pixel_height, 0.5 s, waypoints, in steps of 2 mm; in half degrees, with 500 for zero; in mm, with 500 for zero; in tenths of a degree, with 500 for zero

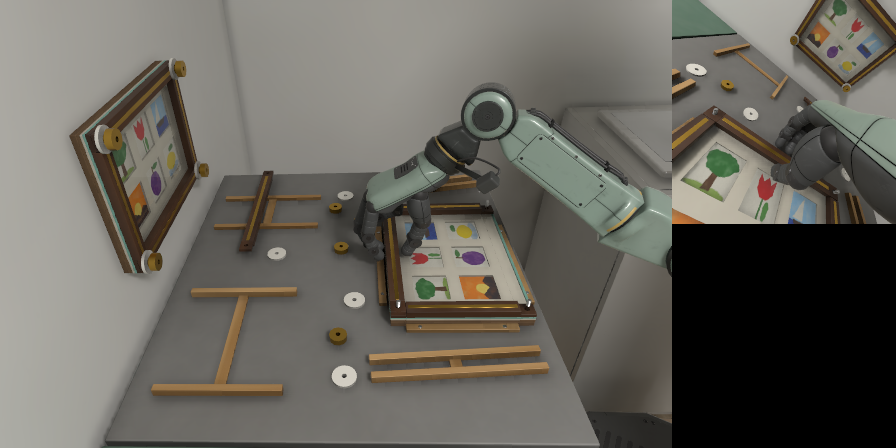R 73 489 614, -2 100 2, -100 -2 5, 28, tips 18 32 149, 31 79 150, 8 79 150, -14 52 68. Base. Camera 1306, -2 58 81, 100 4 0

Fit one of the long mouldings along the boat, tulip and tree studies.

R388235419500500500499t501500500i500499500m500499500r500498504 B500500500
